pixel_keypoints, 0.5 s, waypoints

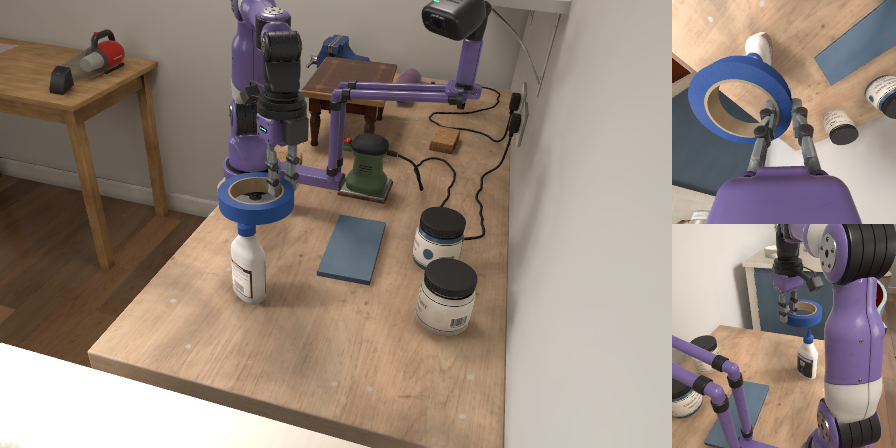R -82 -61 828, -5 84 55, 76 -32 56, 16. Camera 1518, 6 -83 -56

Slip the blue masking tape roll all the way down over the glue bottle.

R436328541431437545441432535
